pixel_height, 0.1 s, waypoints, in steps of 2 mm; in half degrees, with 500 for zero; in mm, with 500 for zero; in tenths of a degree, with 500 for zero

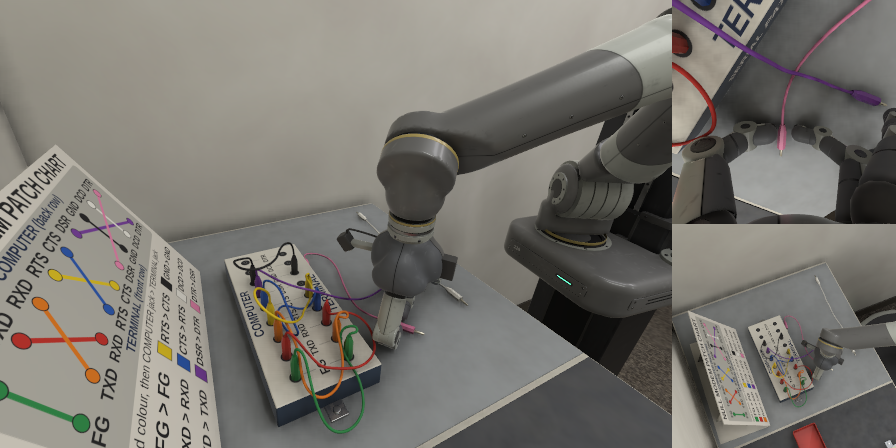R 104 387 400, 2 100 7, 45 -7 89, 17, tips 0 -21 157, 30 124 157, 0 20 160, -30 125 157. Base. Camera 1213, 1 46 89, 100 -1 0

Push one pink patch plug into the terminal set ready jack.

R397323413500500500490t500505501i500500500m500493500r500500500 B500500500
